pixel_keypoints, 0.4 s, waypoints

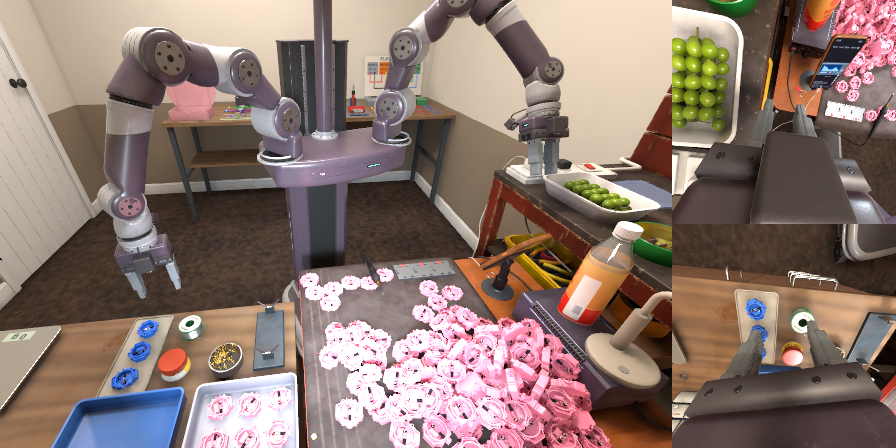R -407 144 694, 0 84 54, 92 -22 34, 62. L 507 -132 733, 6 100 8, -99 7 -15, 30. Base. Camera 1303, 0 -84 -54

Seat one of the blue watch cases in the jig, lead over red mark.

R289572541287637537327620536 L708343508700419504718416503 B500500500
